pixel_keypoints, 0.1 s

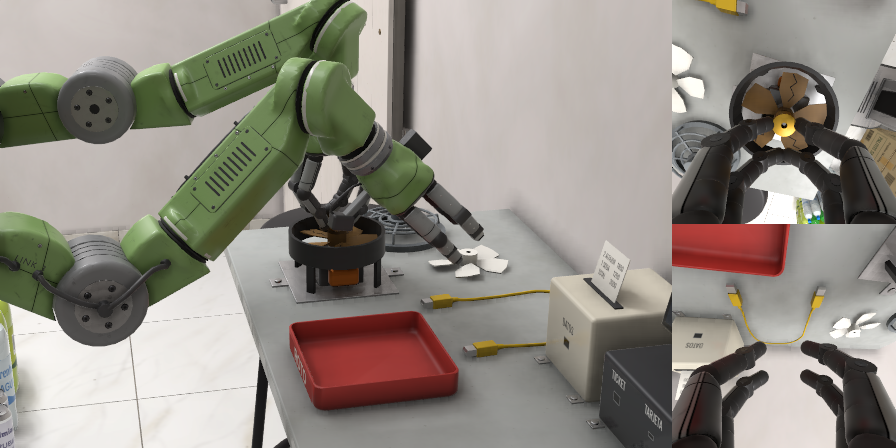R 137 12 1319, 64 59 49, -36 -34 87, 36, tips 18 -26 147, 18 26 146, -18 26 146, -18 -26 147. L -7 -13 1485, 0 93 36, -89 16 -42, 19, tips 18 17 146, 18 -18 146, -18 -6 143, -18 6 143. Base. Camera 609, 0 -93 -36

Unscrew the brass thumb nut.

R552422500627528498603501501t500500500i500501501m500500500r500500500 L494355500485487502503482498t500501500i500499500m500499500r500501500 B500500500
